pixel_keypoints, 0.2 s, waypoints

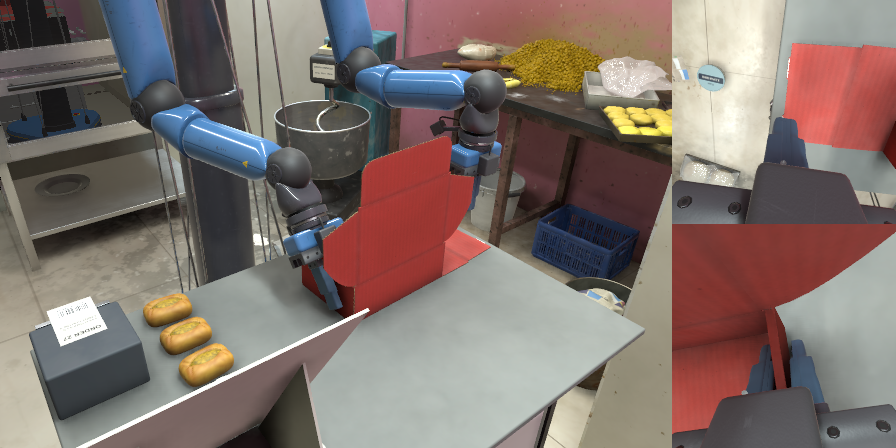R 7 120 872, 38 93 -1, -79 31 -53, 16. L 260 -44 1072, -1 86 52, -83 28 -48, 0. Base. Camera 604, 0 -87 -50

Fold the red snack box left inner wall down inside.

R477515506512612502496623505 L643405517630489515638484518 B500500500
